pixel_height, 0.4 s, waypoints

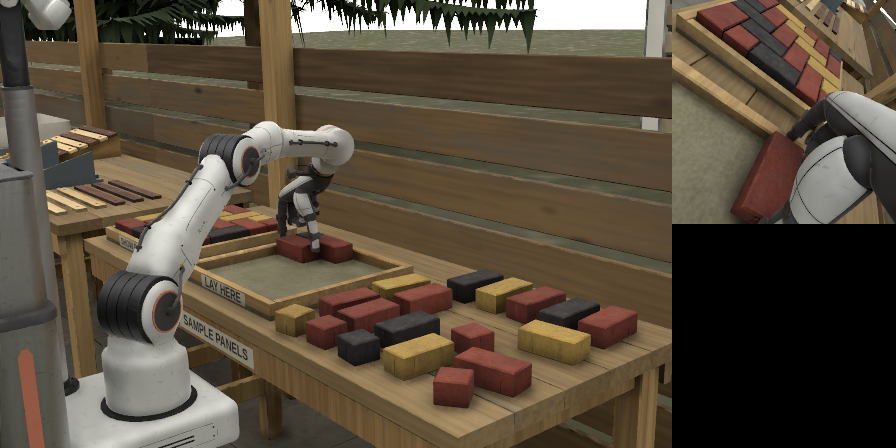R -116 572 2095, 0 100 -1, -60 0 80, 86, tips 21 -7 176, 21 139 178, 9 62 105, -14 57 93, -31 56 83. Base. Camera 630, -1 25 97, 100 3 0

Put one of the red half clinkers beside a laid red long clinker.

R297224100500500500502t500499500i500502500m500500500r500500501l501499502 B500500500
